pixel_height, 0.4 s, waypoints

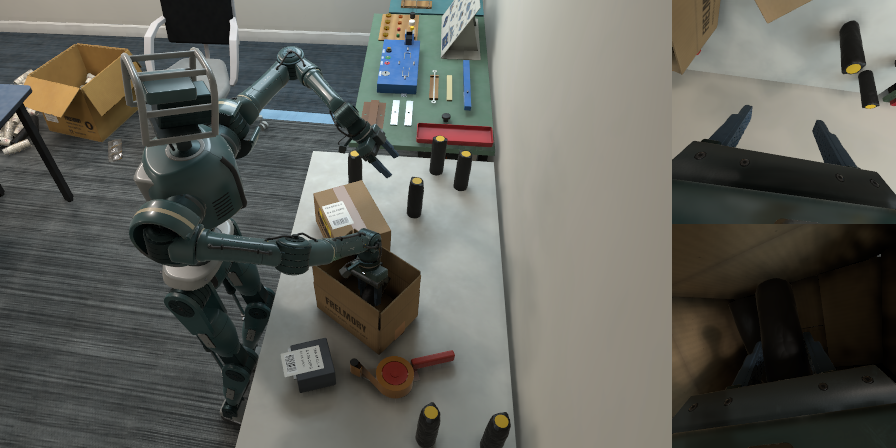R 52 1393 979, 3 96 -27, -71 21 68, 51. L 127 1125 1288, 64 74 -20, 30 0 95, 85. Base. Camera 1496, -3 73 68, 100 4 0

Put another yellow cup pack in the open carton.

R369307043500500499498 L390163371500500500500 B499500500
